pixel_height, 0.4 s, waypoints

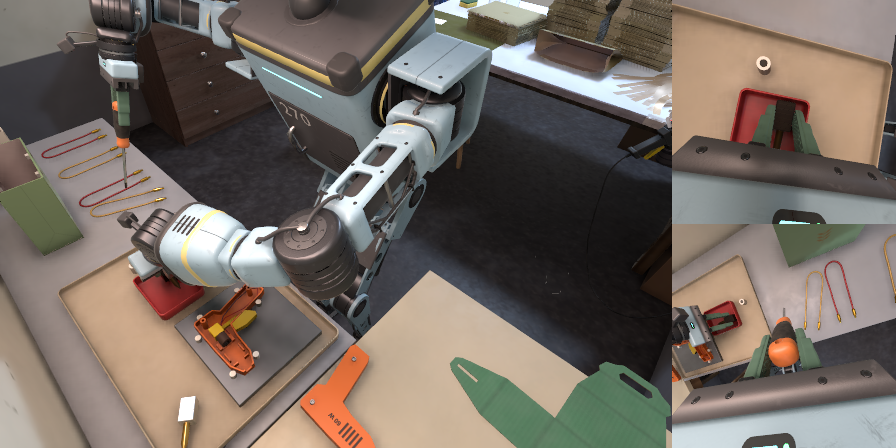R -463 443 755, -19 94 -29, -61 12 78, 32. L -367 669 520, -35 87 35, 71 0 71, 25. Base. Camera 712, 1 71 70, 100 -1 0

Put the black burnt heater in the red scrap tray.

R120116270500500500468 L163268038500500500476 B500500500
